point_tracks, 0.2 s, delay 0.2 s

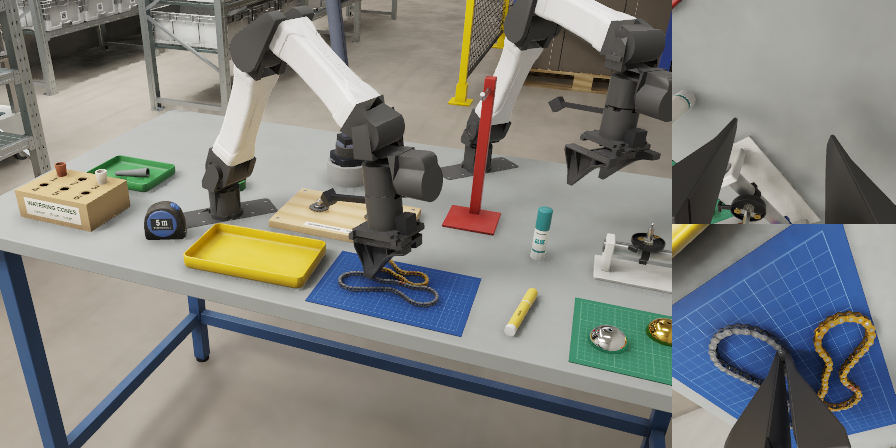R 56 79 1086, 11 93 35, 64 -34 70, 4. L 461 -88 1196, -3 90 44, 90 -17 40, 75. Camera 590, 1 -89 -47
0: (361.2, 202.6, 1.044)
1: (363.9, 273.2, 1.077)
2: (372.6, 267.6, 1.094)
10: (599.2, 111.3, 1.144)
11: (604.7, 171.4, 1.215)
12: (566.2, 178.5, 1.177)

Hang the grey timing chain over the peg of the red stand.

0: (353.0, 183.2, 1.016)
1: (366.9, 252.2, 1.060)
2: (374.1, 246.1, 1.072)
